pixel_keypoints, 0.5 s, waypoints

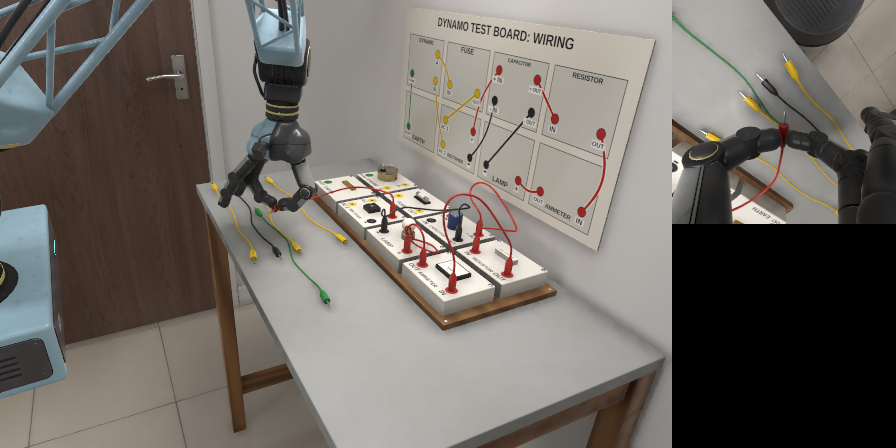R -116 -34 1002, -10 90 42, -93 -24 29, 3, tips 0 -15 158, 30 101 173, 0 12 160, -30 107 171. Camera 503, 0 -89 -46

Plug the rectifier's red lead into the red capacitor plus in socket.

R467375475466461494457462482t500511494i500495503m500483490r500492504
